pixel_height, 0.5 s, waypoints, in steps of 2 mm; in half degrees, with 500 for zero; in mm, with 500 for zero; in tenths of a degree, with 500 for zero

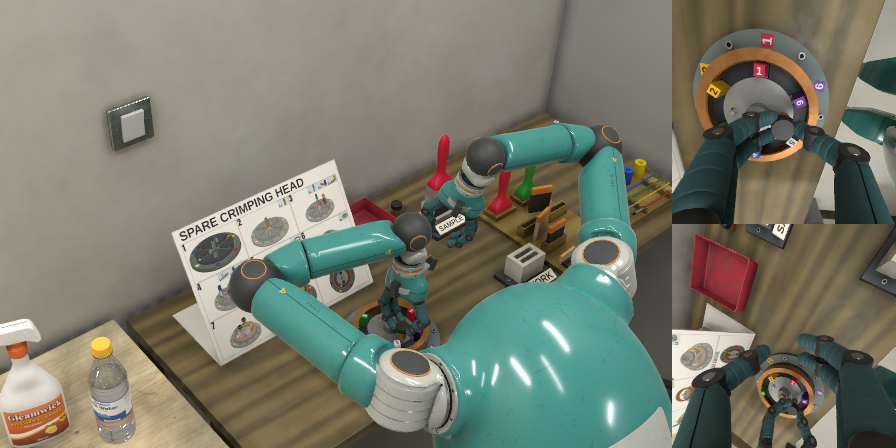R 239 1207 1483, -23 95 21, 90 29 -33, 30, tips 0 -24 145, 12 23 147, -12 23 146. L 155 1302 1313, 0 100 0, 70 0 -71, 16, tips 0 18 144, 12 -15 146, -12 -16 146. Base. Camera 2172, 1 63 78, 100 -2 0

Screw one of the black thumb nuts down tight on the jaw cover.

R442232482500500500501t500499500i500500500m500500500 L403324435500561499485t500472485i500522490m500523489 B500500500
